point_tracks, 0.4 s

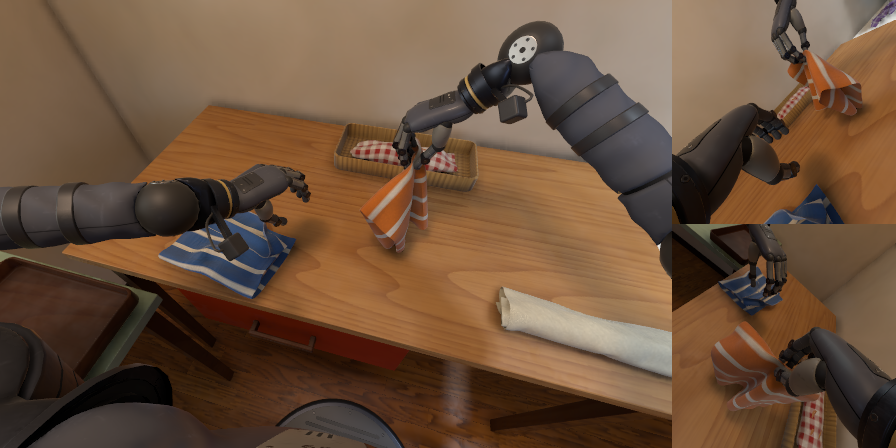R 149 -115 545, -1 62 79, -97 -20 15, 0, tips 18 44 122, 22 60 125, 4 59 125, -12 55 122, -27 56 109. L -83 -30 552, 29 32 90, -63 77 -7, 45, tips 15 -17 125, 21 -77 126, 4 -77 125, -13 -77 122, -27 -79 110. Base. Head 15 52. Camera 1408, 0 -62 -79
0: (432.0, 101.3, 0.451)
1: (419.8, 162.7, 0.544)
2: (409.1, 160.9, 0.547)
3: (0.018, 0.044, 0.122)
4: (0.022, 0.060, 0.125)
5: (0.004, 0.059, 0.125)
6: (-0.012, 0.055, 0.122)
7: (-0.027, 0.056, 0.109)
10: (257.5, 177.9, 0.444)
11: (280.3, 220.1, 0.549)
12: (302.2, 194.0, 0.554)
13: (0.015, -0.017, 0.125)
14: (0.021, -0.077, 0.126)
15: (0.004, -0.077, 0.125)
16: (-0.013, -0.077, 0.122)
17: (-0.027, -0.079, 0.110)
base: (0.000, 0.000, 0.000)
head: (0.261, 0.907)

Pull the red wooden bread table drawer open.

0: (431.9, 101.1, 0.451)
1: (419.8, 162.6, 0.544)
2: (409.1, 160.8, 0.547)
3: (0.019, 0.063, 0.112)
4: (0.021, 0.045, 0.119)
5: (0.004, 0.052, 0.122)
6: (-0.012, 0.055, 0.121)
7: (-0.027, 0.057, 0.109)
10: (257.7, 177.8, 0.444)
11: (280.3, 220.1, 0.550)
12: (302.4, 193.8, 0.554)
base: (-0.032, 0.000, 0.000)
